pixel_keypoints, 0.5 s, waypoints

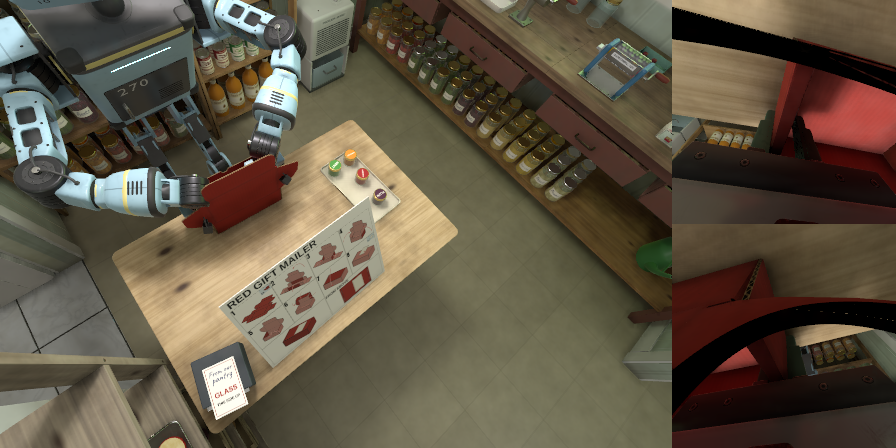R -410 -49 996, -29 14 95, -81 49 -32, 9. L -236 -155 1051, -23 24 94, -80 50 -32, 26. Base. Camera 950, 10 -40 -91

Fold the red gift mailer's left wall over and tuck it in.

R364464504371473502365477505 L430407510425432513434425507 B500500500
